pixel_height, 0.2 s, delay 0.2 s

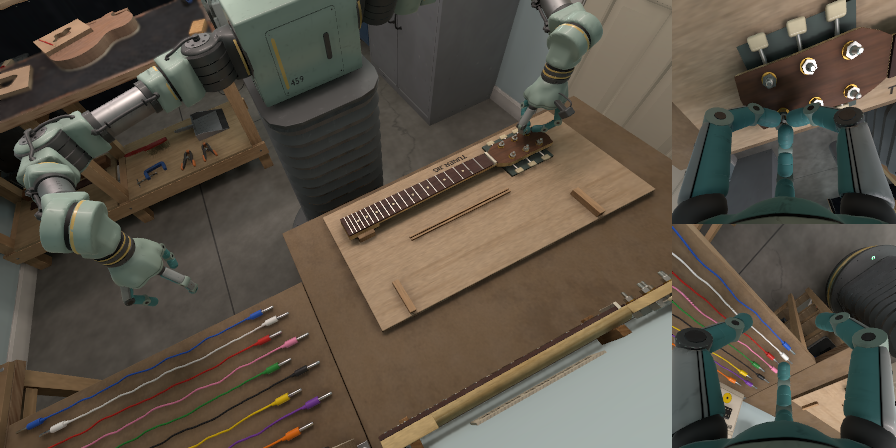R -444 574 243, 0 100 0, 70 0 71, 80, tips 0 -48 147, 42 24 147, -42 24 147. L 416 681 668, -8 99 -8, -81 -11 -58, 9, tips 0 12 132, 10 -7 132, -12 -5 132. Base. Camera 739, -14 84 52, 99 16 0

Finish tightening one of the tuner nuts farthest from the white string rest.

R171283165500500500499t500500500i500500500m500500500 L531125079510479492504t500502500i502499500m499498500 B500500500
